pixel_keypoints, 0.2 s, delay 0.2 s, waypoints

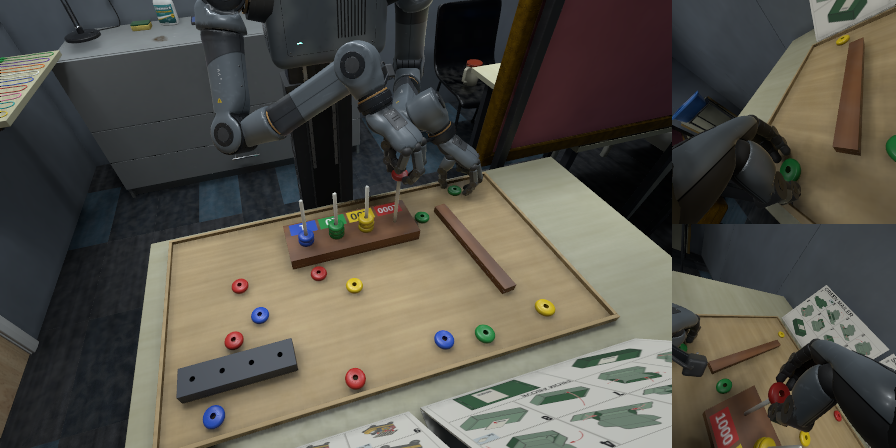R 133 -108 714, 4 69 72, 72 47 -50, 29, tips 17 22 124, 25 67 125, 6 67 124, -14 43 56. L 311 -99 911, 5 69 72, -92 -25 30, 38, tips 17 -19 124, 26 -74 125, 6 -73 125, -13 -40 66. Base. Camera 631, -4 -69 -72

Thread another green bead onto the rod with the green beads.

R569352519556424511570434522t501514497i499492498m500495498r500500500 L628388505607441503627448506t500495499i500505500m500506499r500500499 B500500500
